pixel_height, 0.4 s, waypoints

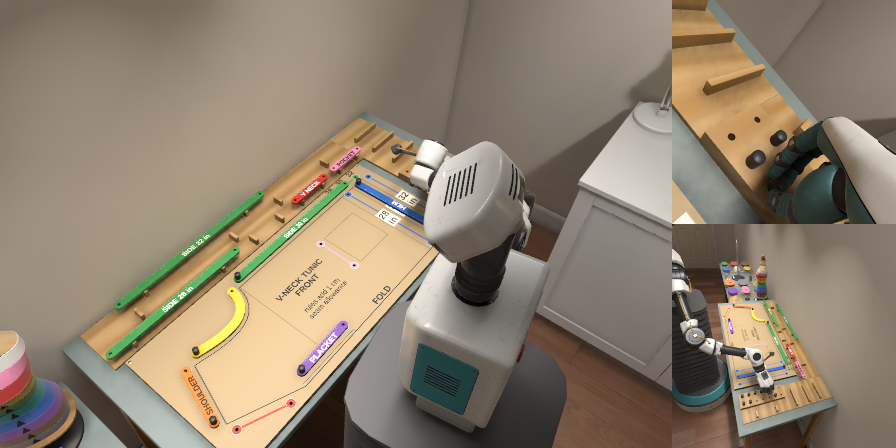R 283 1223 1279, 1 100 4, 34 -4 94, 8, tips 15 34 124, 24 57 125, 6 59 125, -10 40 63, -21 39 57. Base. Camera 1248, 0 75 66, 100 0 0

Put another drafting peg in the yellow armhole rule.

R426176028500500500492t501508497i499496499m500496498r500500497l500500497 B500500500
